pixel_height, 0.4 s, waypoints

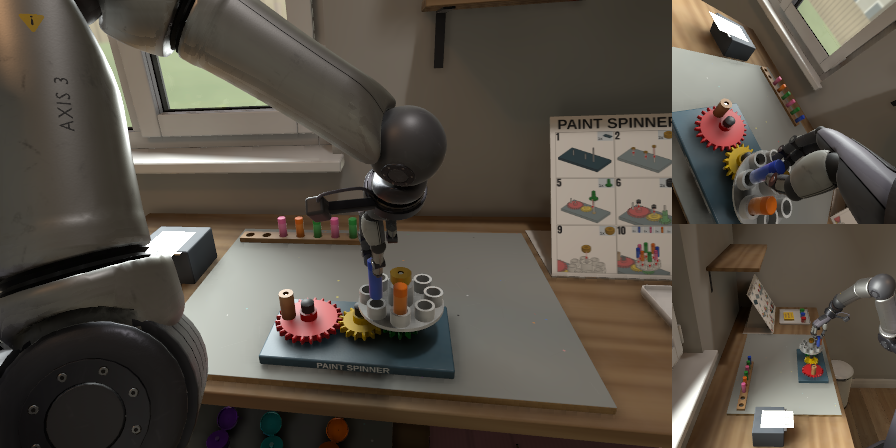R 35 271 449, 0 100 0, -10 0 99, 11, tips 12 28 105, 20 53 105, 5 50 105, -8 35 49. Base. Camera 435, -3 43 90, 100 6 0

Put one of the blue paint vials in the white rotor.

R376270153506500503489t501507498i499496499m501497499r500500500
